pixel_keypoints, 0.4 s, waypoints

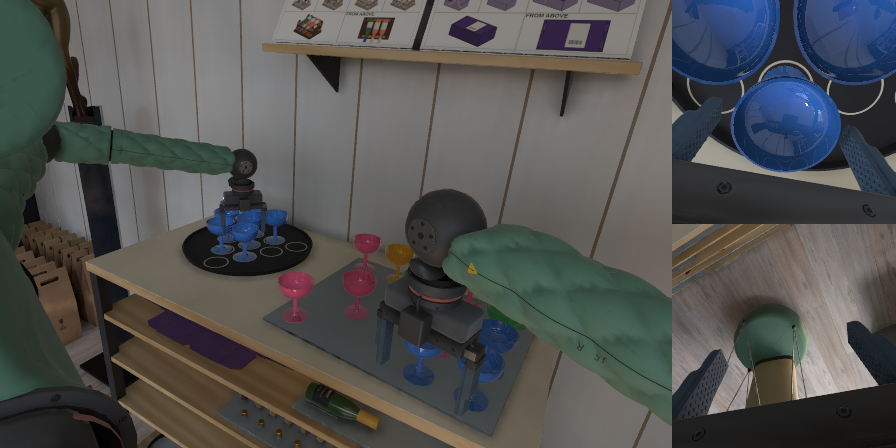R 109 198 541, -6 93 36, 72 29 -63, 110. L -287 17 1297, -6 93 37, 94 -7 33, 108. Base. Camera 611, 6 -93 -37

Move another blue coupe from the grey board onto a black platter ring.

R596608499543691499629769499 L414428458436484459392487458 B500500500
